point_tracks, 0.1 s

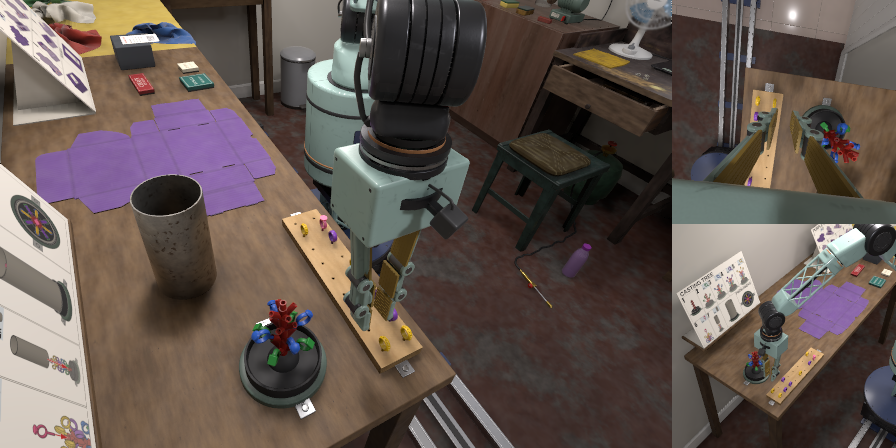R 52 114 558, -6 77 63, -86 27 -42, 27. Base. Camera 579, 8 -74 -67
0: (384.7, 240.9, 0.483)
1: (386.1, 299.4, 0.568)
2: (358.3, 311.5, 0.548)
base: (0.000, 0.000, 0.000)

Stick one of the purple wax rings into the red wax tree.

0: (391.7, 225.0, 0.524)
1: (399.6, 288.7, 0.597)
2: (373.6, 300.0, 0.578)
